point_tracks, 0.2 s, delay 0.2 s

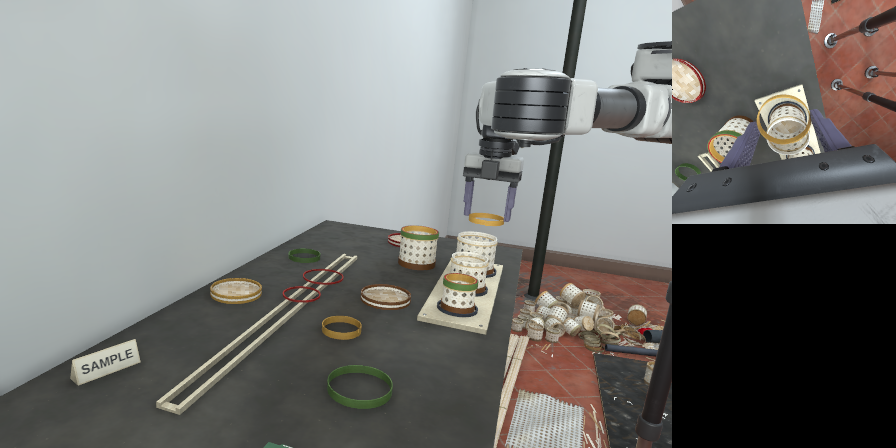R 320 -24 1093, -6 97 26, 89 16 -43, 72. Base. Camera 357, 5 -97 -25
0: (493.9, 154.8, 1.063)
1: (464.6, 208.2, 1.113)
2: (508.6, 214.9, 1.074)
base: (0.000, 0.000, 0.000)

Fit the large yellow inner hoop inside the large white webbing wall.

0: (487.0, 160.6, 1.023)
1: (459.4, 216.2, 1.071)
2: (499.9, 222.6, 1.036)
